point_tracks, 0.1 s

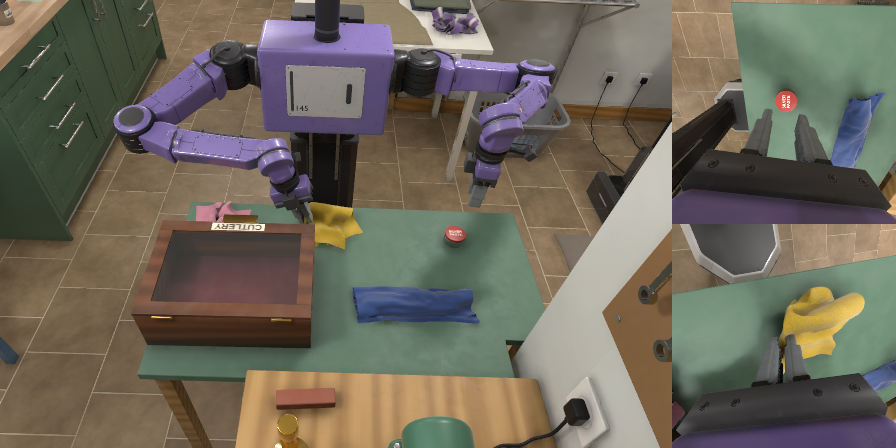R -79 -17 1222, 30 64 70, 95 -21 -22, 10. L 333 -68 1130, -4 68 74, -18 72 -67, 34. Base. Camera 931, 4 -68 -73
0: (287.1, 183.9, 1.138)
1: (298.9, 217.6, 1.226)
2: (309.9, 215.1, 1.219)
10: (487.9, 155.8, 1.041)
11: (474.1, 202.6, 1.112)
12: (473.7, 187.3, 1.148)
base: (0.000, 0.000, 0.000)

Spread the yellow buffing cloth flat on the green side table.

0: (271.2, 185.3, 1.151)
1: (287.1, 218.0, 1.237)
2: (296.1, 215.6, 1.230)
